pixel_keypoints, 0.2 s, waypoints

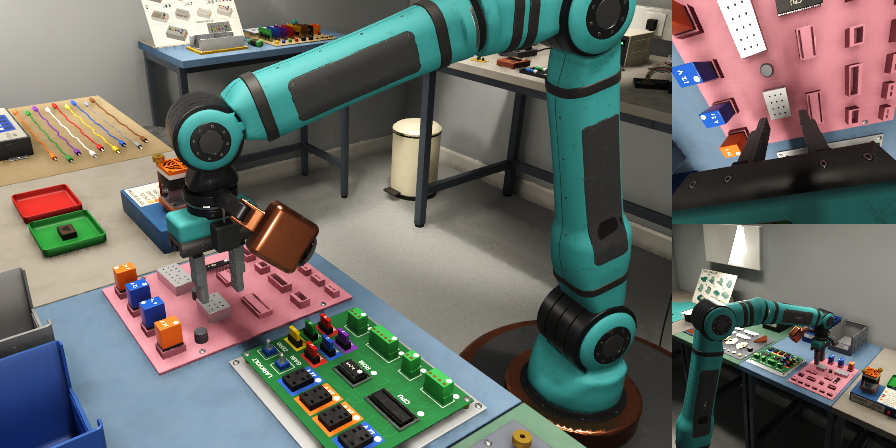R -160 87 860, 0 90 44, 82 -26 51, 41. Camera 512, 0 -89 -45

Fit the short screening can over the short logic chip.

R368482517355607517396586517
